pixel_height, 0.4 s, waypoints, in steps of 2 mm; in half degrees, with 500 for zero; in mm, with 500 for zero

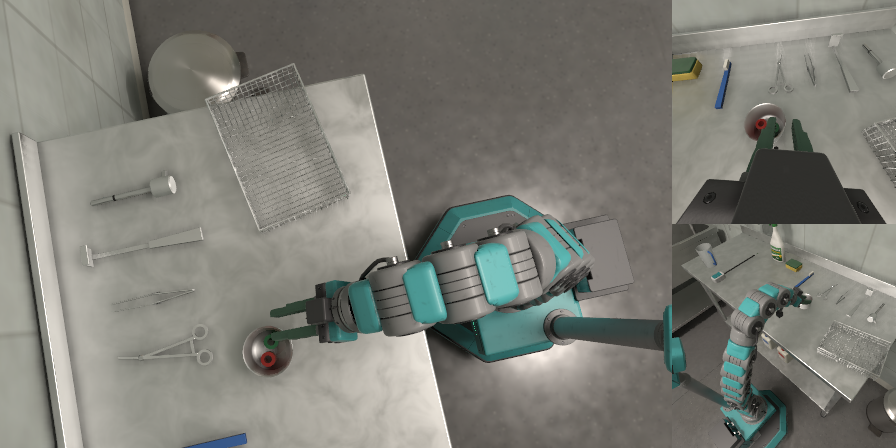R -92 936 -23, -73 67 -16, -8 14 99, 23. Camera 1924, -1 99 14, 100 1 0

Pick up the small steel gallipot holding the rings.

R267327475500500500500
